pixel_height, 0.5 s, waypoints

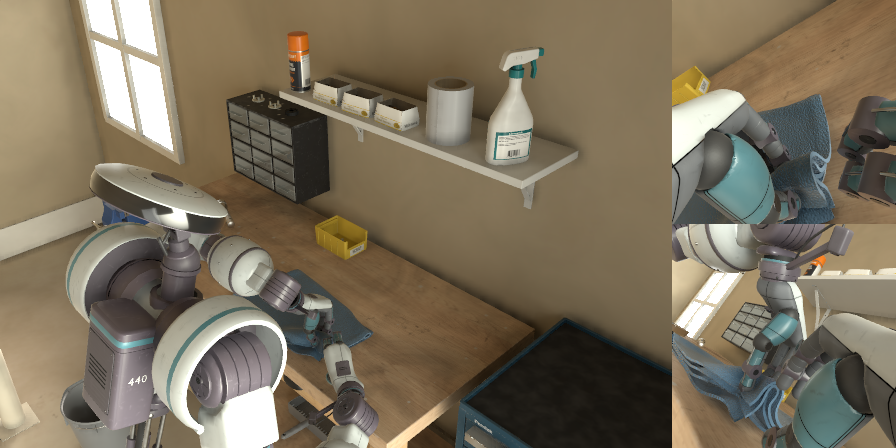R -43 1194 1333, -11 61 78, -9 -79 60, 45, tips 22 25 154, 30 91 155, 6 91 155. L -82 1198 1435, 1 100 1, -58 1 -82, 15, tips 21 -39 153, 30 -73 154, 6 -75 154. Camera 1255, -1 50 86, 100 3 0

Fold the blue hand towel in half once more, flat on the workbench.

R332359061500500500501t500500500i500500500m500500500 L318319103499522500485t501489497i500507498m500503499
